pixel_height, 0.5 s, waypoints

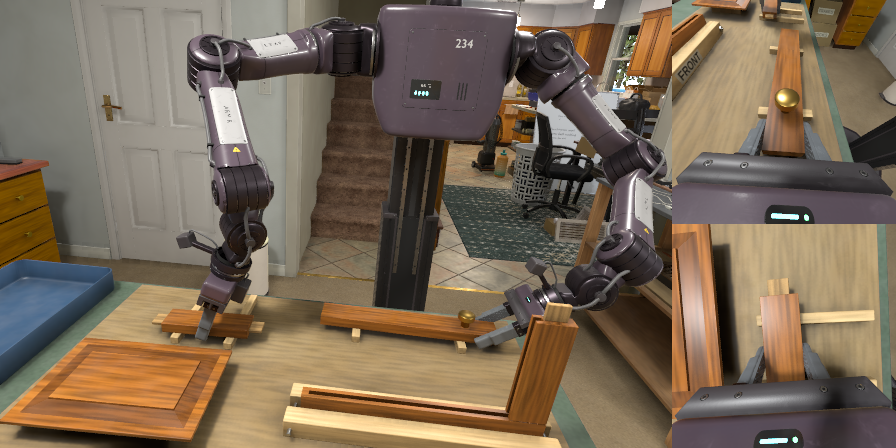R -214 460 640, -34 94 2, 6 0 100, 49. L 298 460 650, -81 58 11, 13 0 99, 49. Base. Camera 495, 2 36 93, 100 -5 0

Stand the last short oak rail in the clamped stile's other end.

R211295103485514487490 L478331035500500501490 B500500500
